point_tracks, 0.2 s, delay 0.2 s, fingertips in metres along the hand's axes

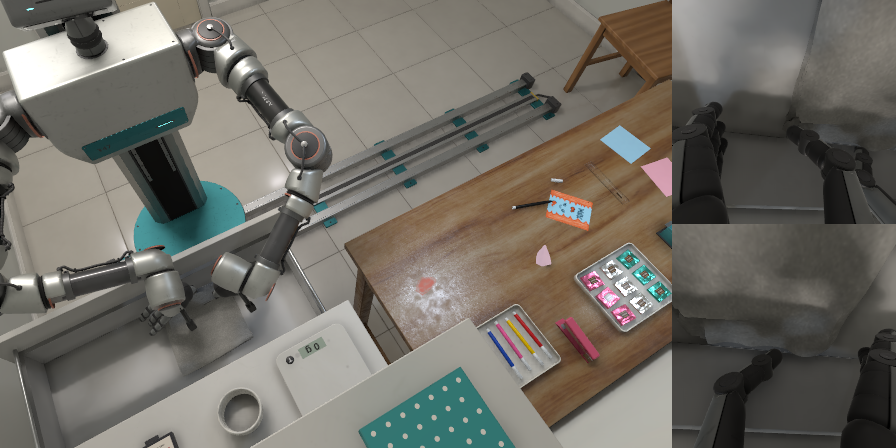R -422 212 1272, -17 26 95, -76 58 -29, 83, tips 0 -11 145, 23 100 132, 0 89 139, -23 99 132. L -287 174 1288, -20 28 94, -81 49 -32, 70, tips 0 12 145, 23 -76 146, 0 -76 146, -23 -76 146. Base. Camera 1857, 1 -49 -87
0: (172.5, 296.0, 1.157)
1: (195.6, 289.1, 1.287)
2: (163.3, 313.0, 1.257)
3 thumb: (0.000, -0.011, 0.145)
4 index: (0.023, 0.100, 0.132)
5 middle: (0.000, 0.089, 0.139)
6 ring: (-0.023, 0.099, 0.132)
10: (230.4, 279.2, 1.175)
11: (216.2, 295.3, 1.274)
12: (245.1, 277.7, 1.302)
13 thumb: (0.000, 0.012, 0.145)
14 index: (0.023, -0.076, 0.146)
15 middle: (0.000, -0.076, 0.146)
16 ring: (-0.023, -0.076, 0.146)
base: (0.000, 0.000, 0.000)

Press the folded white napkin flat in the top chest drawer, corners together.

0: (172.4, 296.1, 1.157)
1: (195.6, 289.1, 1.287)
2: (163.2, 313.1, 1.256)
4 index: (0.023, 0.102, 0.129)
10: (224.7, 272.7, 1.189)
11: (211.9, 285.5, 1.293)
12: (243.0, 272.9, 1.314)
14 index: (0.023, -0.077, 0.146)
16 ring: (-0.023, -0.075, 0.145)
